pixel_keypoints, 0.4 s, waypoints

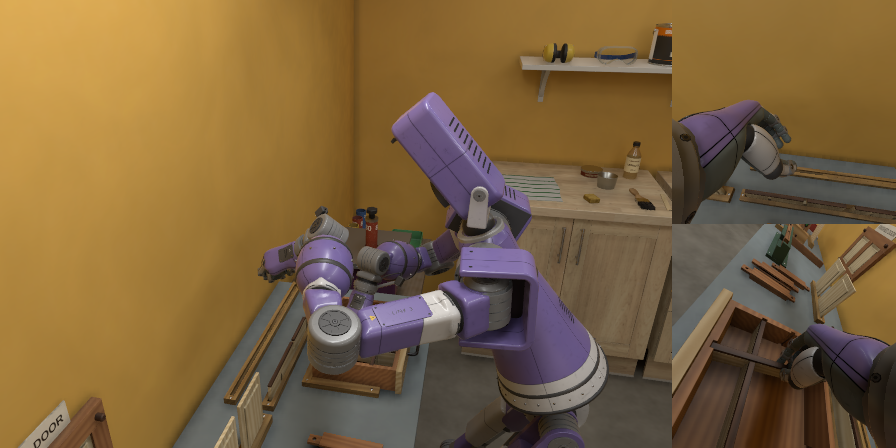R 63 316 1521, 2 85 53, -50 46 -73, 1, tips 13 52 120, 24 70 126, 6 67 128, -10 40 66. L -136 119 1377, -7 52 85, 99 -8 14, 28, tips 15 -25 125, 24 -68 125, 6 -68 125, -10 -40 66. Base. Camera 1005, -1 -91 -42

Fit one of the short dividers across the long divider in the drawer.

R522624502523672502521676506t503507497i497482495m499491497r500500500 L443535501453569500436571501t500500500i500500500m500500500r500500499 B500500500
